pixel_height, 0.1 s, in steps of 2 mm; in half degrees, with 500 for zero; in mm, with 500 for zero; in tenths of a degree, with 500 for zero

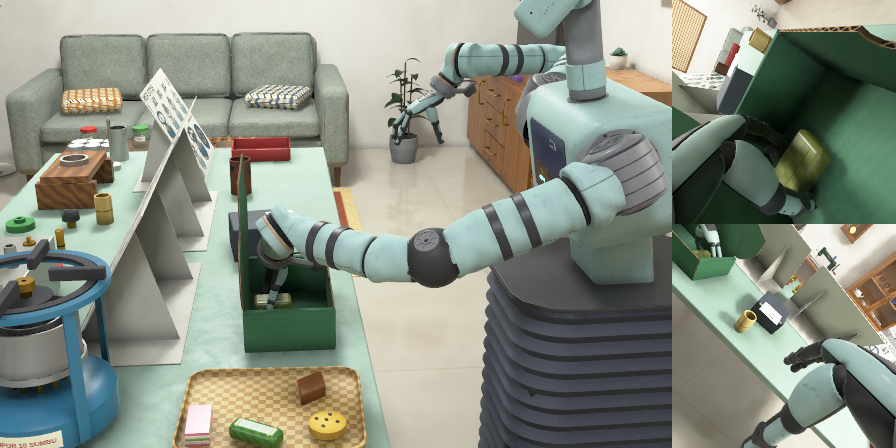R 187 465 1765, 0 100 0, -100 0 -7, 81, tips 13 -10 103, 18 89 104, 3 90 105. L -126 665 1363, -21 98 -1, 6 0 -100, 52, tips 13 -7 105, 17 -71 105, 3 -71 105. Base. Camera 1468, 0 35 94, 100 0 0

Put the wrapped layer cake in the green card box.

R418139501500500500500 L269286413500500500499t500500500i500499500m500500500 B500500500
